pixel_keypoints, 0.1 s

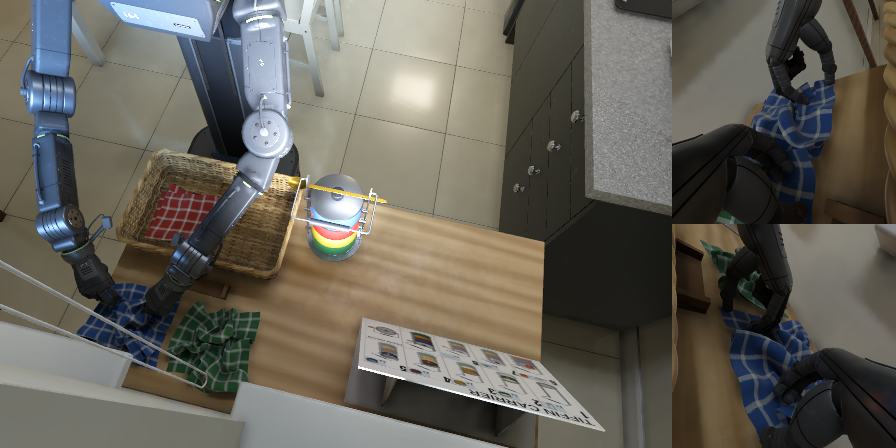R -523 155 1064, 0 50 87, 46 77 -45, 30, tips 12 18 104, 20 60 105, 5 61 105, -8 33 56, -17 33 50. L -396 182 1061, -9 44 89, 82 -48 32, 28, tips 12 -19 104, 20 -59 105, 5 -60 105, -8 -34 55, -18 -33 50. Base. Camera 1069, 4 -42 -91

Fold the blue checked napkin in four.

R255566504276583505282612502t500500500i500500500m500500500r500500500l500500500 L318589501340607500324621502t500500500i500501500m500500500r500500499l500500499 B500500500
